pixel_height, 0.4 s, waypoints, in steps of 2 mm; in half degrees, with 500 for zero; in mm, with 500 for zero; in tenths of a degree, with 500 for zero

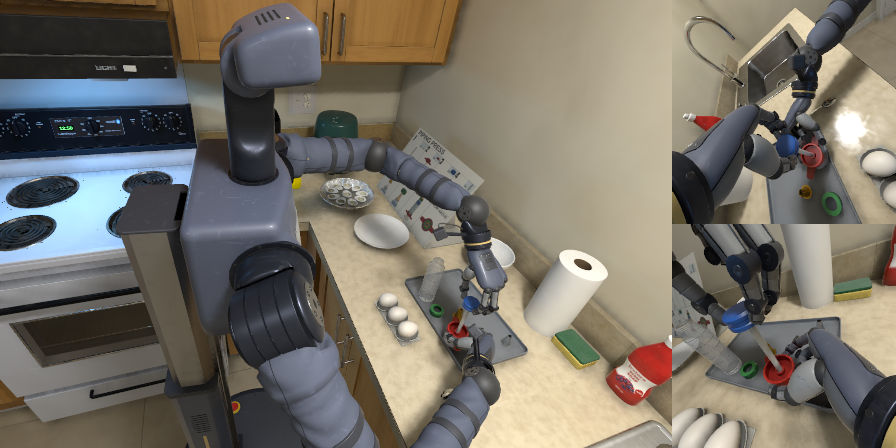R 386 759 565, -29 56 78, 94 0 35, 31, tips 16 15 124, 16 77 125, 6 45 63, -10 43 56, -22 42 51. L 383 643 568, 0 100 1, -42 -1 91, 32, tips 16 -24 124, 23 -70 125, 6 -71 125, -10 -42 56, -22 -42 51. Base. Camera 1719, 5 61 79, 100 -9 0

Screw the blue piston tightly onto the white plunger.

R458332479500500500485t500522496i501478495r500500500l501499501 L471301538499584501485t499482495i499508498m500510497r500500500l500500500 B500500500
